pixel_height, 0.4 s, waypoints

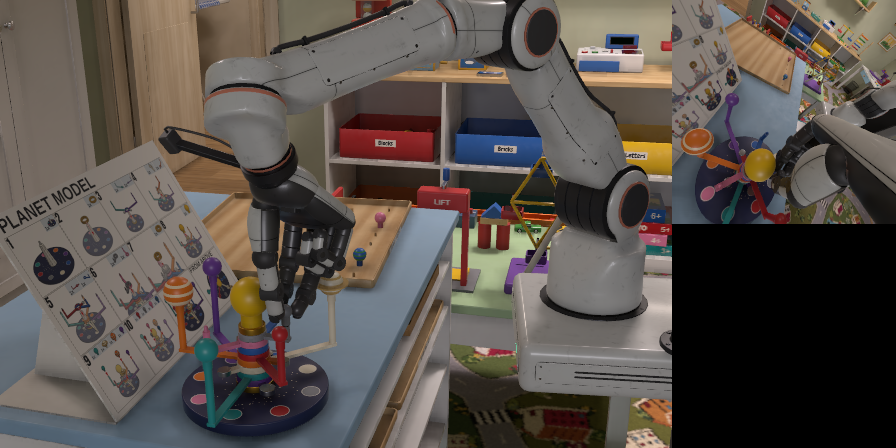R -76 446 970, -8 98 -16, 48 18 86, 7, tips 21 50 177, 34 76 178, 9 81 178, -15 61 79, -31 60 72. Base. Camera 590, -1 33 94, 100 2 0

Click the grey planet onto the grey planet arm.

R284309133500500500493t500511497i499497499m500494497r500500499l501500500
